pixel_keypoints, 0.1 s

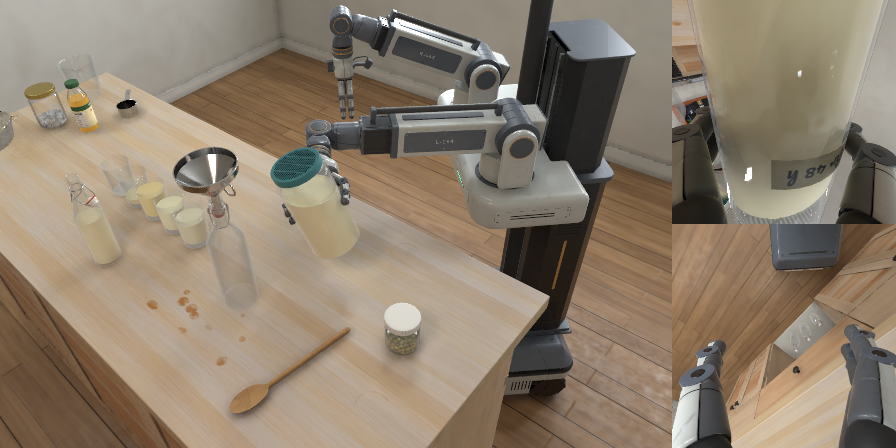R 30 -367 1704, 7 75 66, 4 66 -75, 126, tips 0 -75 146, 12 74 147, -12 74 147. L -38 -36 1202, 1 71 -70, 93 -27 -25, 106, tips 0 60 146, 12 -63 146, -12 -63 146. Camera 1899, -7 -75 -66

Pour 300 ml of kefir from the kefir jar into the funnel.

R506260500508299500510334500 L478394476505432475456461472t500466499i500530501m500532501
